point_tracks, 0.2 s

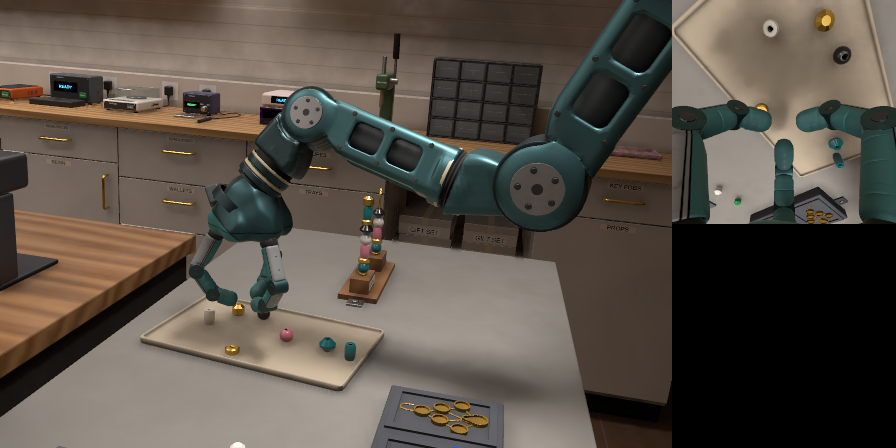R -108 100 844, -6 96 27, 99 2 15, 26, tips 0 -21 137, 18 11 137, -18 10 137. Camera 1265, 6 -96 -27
0: (250.1, 210.3, 0.812)
1: (228.7, 304.4, 0.841)
2: (266.1, 304.4, 0.848)
3: (0.000, -0.021, 0.137)
4: (0.018, 0.011, 0.137)
5: (-0.018, 0.010, 0.137)

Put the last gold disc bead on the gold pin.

0: (237.1, 226.1, 0.794)
1: (215.3, 321.7, 0.822)
2: (253.8, 321.6, 0.830)
3: (0.000, -0.022, 0.137)
4: (0.018, 0.011, 0.136)
